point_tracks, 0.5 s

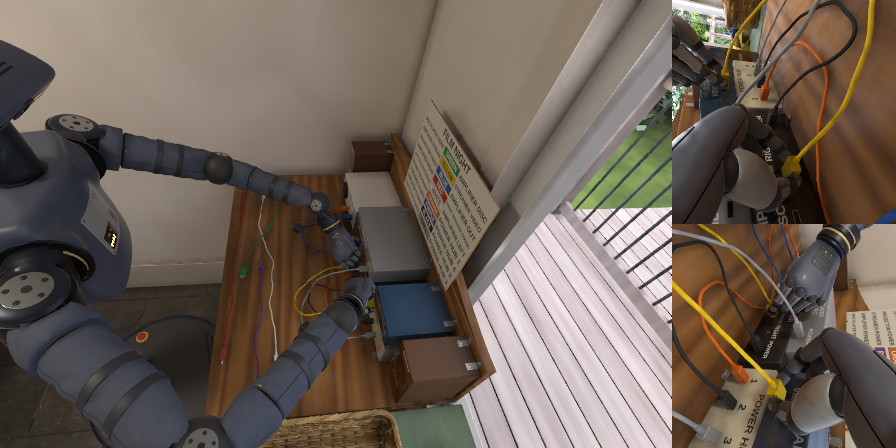R 83 209 854, 53 48 70, -13 -77 62, 5, tips 14 33 124, 16 61 125, 7 45 63, -10 43 56, -22 42 51. L 55 126 1015, 55 53 65, -12 -72 68, 6, tips 15 -32 124, 16 -60 125, 7 -45 62, -10 -43 56, -22 -42 51. Base. Camera 870, 9 -67 -74
0: (343.1, 287.3, 0.770)
1: (367.5, 307.5, 0.846)
2: (365.6, 298.5, 0.862)
3: (0.014, 0.033, 0.124)
4: (0.016, 0.061, 0.125)
5: (0.007, 0.045, 0.063)
6: (-0.010, 0.043, 0.056)
7: (-0.022, 0.042, 0.051)
10: (331.5, 244.8, 0.937)
11: (352.2, 260.3, 1.024)
12: (353.5, 266.9, 1.007)
13: (0.015, -0.032, 0.124)
14: (0.016, -0.060, 0.125)
15: (0.007, -0.045, 0.062)
16: (-0.010, -0.043, 0.056)
17: (-0.022, -0.042, 0.051)
base: (0.000, 0.000, 0.000)

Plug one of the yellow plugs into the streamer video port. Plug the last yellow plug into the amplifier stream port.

0: (348.5, 288.2, 0.772)
1: (372.1, 307.3, 0.850)
2: (370.6, 300.2, 0.862)
3: (0.018, 0.068, 0.107)
4: (0.023, 0.026, 0.106)
5: (0.007, 0.046, 0.063)
7: (-0.021, 0.042, 0.051)
10: (335.3, 245.0, 0.942)
11: (355.8, 260.8, 1.027)
12: (356.9, 265.9, 1.014)
13: (0.019, -0.068, 0.107)
14: (0.023, -0.025, 0.106)
15: (0.006, -0.045, 0.063)
16: (-0.010, -0.044, 0.056)
17: (-0.021, -0.041, 0.052)
